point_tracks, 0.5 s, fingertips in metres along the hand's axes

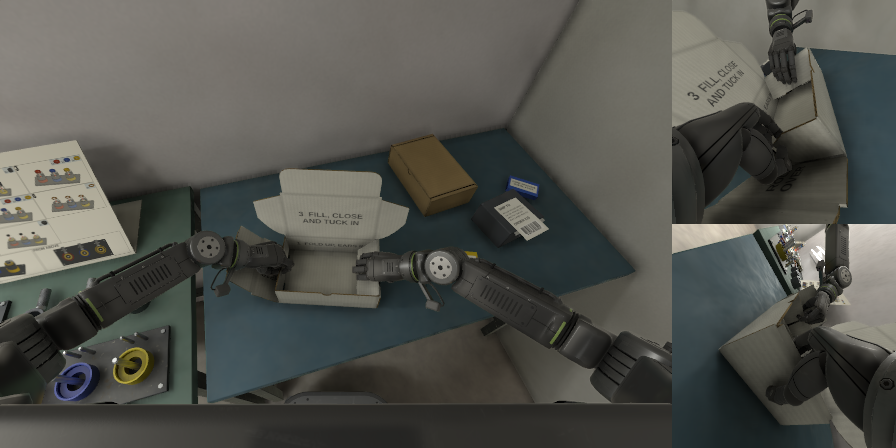R 83 124 716, -20 23 95, -98 -8 -18, 40, tips 12 14 104, 18 64 105, 3 68 105, -11 63 102, -23 64 92. L -130 119 722, 24 56 80, -92 40 -1, 0, tips 10 -33 88, 16 -45 91, 5 -37 53, -9 -36 46, -18 -35 43. Base. Head 0 56. Camera 704, 0 -56 -83
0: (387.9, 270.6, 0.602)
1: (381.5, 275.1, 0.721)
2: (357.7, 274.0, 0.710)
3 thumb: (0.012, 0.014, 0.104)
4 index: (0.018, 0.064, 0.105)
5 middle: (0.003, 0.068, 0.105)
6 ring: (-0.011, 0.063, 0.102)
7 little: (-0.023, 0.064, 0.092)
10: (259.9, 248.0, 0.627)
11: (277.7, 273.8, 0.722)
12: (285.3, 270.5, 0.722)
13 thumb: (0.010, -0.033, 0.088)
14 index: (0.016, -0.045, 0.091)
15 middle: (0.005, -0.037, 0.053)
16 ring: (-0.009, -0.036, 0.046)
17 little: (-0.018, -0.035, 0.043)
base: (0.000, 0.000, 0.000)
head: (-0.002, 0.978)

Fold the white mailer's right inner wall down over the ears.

0: (385.6, 272.5, 0.614)
1: (378.3, 277.2, 0.731)
2: (364.0, 276.9, 0.727)
3 thumb: (0.014, 0.029, 0.102)
4 index: (0.018, 0.053, 0.104)
5 middle: (0.003, 0.061, 0.104)
6 ring: (-0.011, 0.056, 0.102)
7 little: (-0.023, 0.058, 0.092)
10: (261.1, 250.2, 0.637)
11: (278.1, 276.2, 0.731)
12: (285.6, 273.0, 0.731)
13 thumb: (0.017, -0.049, 0.079)
14 index: (0.020, -0.029, 0.079)
15 middle: (0.005, -0.038, 0.053)
16 ring: (-0.009, -0.036, 0.047)
17 little: (-0.018, -0.035, 0.042)
